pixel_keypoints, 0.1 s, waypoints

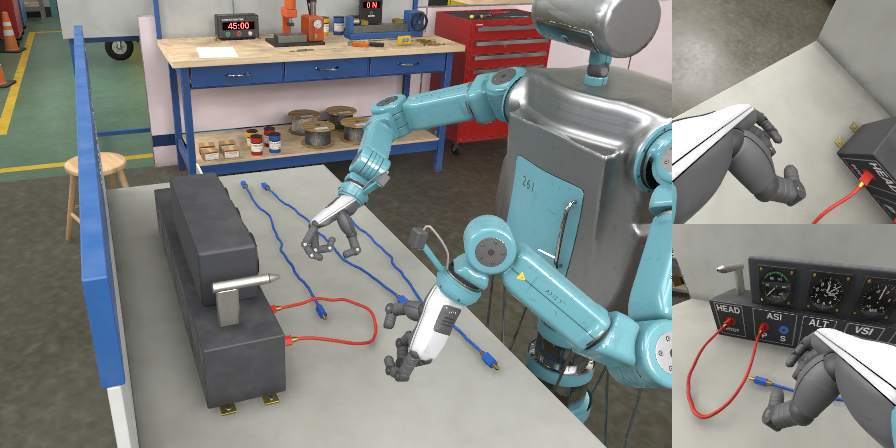R -5 75 1255, 12 98 -15, -97 8 -21, 25, tips 16 19 106, 17 75 108, 7 44 74. L 73 179 936, -61 32 73, 4 -90 42, 24, tips 17 -20 106, 16 -74 107, 6 -43 75. Base. Camera 710, 2 -90 -44

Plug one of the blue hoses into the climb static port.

R481479492496566500478569500t500500500i501500500m500500500 L606654499547653501547700499t499500500i500499499m500500500 B500500500
